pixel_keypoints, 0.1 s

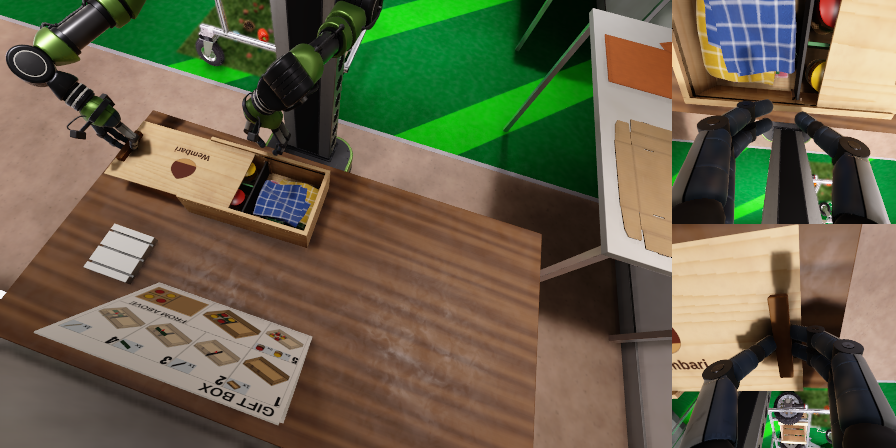R -577 -222 842, 0 42 91, -96 -26 12, 11, tips 0 -15 144, 12 13 145, -12 13 146. L -174 -206 795, -7 41 91, -95 -29 6, 23, tips 0 21 145, 12 -20 147, -12 -20 147. Base. Camera 813, 7 -41 -91

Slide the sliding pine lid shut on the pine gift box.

R265331500298381500291379499t500532481i500477488m500477490 L426330500424377500442386500t500500500i500500500m500500500 B500500500
